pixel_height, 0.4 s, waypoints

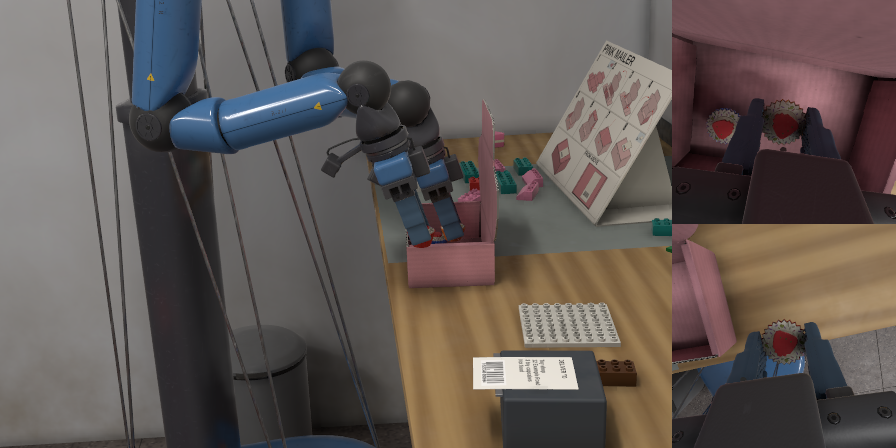R 91 480 1344, 31 95 -1, -5 1 -100, 37. L 161 548 1539, 31 95 -1, -5 0 -100, 37. Base. Camera 611, -2 33 94, 100 6 0

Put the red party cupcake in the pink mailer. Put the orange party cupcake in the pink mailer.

R418228132500500500495 L459246027500500500496 B500500500
